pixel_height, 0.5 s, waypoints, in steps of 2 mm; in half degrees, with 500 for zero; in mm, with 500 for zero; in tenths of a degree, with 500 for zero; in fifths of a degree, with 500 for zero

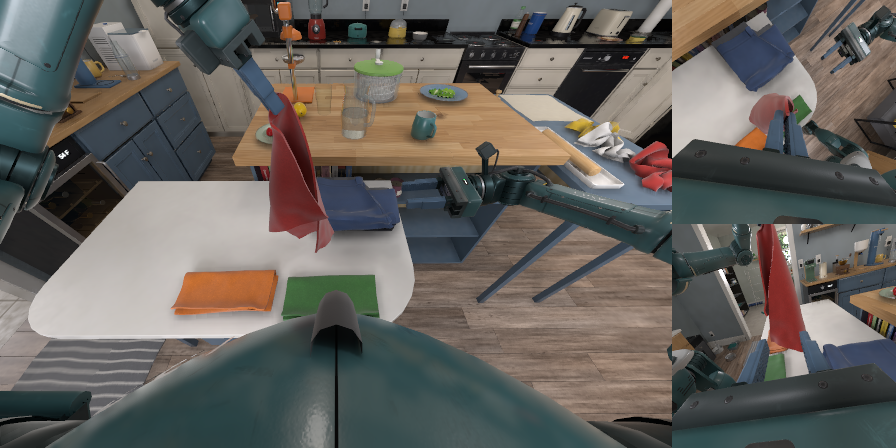R 158 319 363, -99 10 0, 0 -1 100, 44. L -95 133 357, 42 88 21, 62 -11 -78, 4. Base. Head 0 49. Camera 1400, 0 75 66, 100 0 0

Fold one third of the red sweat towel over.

L271102634500500500496 B500500500
